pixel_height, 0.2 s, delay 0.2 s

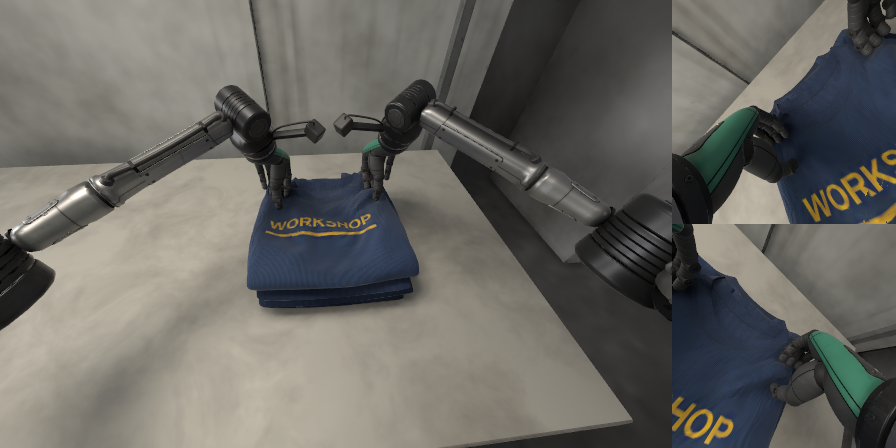R 89 370 478, 4 98 -17, -19 18 97, 36, tips 15 21 125, 21 72 126, 4 72 125, -12 72 121, -28 75 109. L -112 372 446, -1 98 -18, -4 -18 -98, 35, tips 15 -22 124, 21 -72 126, 4 -72 126, -12 -72 122, -27 -74 109. Base. Head -6 36. Camera 461, 1 71 70, 100 -2 0

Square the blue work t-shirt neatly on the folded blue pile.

R371187089500500500501t500500500i500501499m500500500r500500500l500500500 L280195087500500500499t500500500i500500499m500500500r500500500l500500500 B500500500
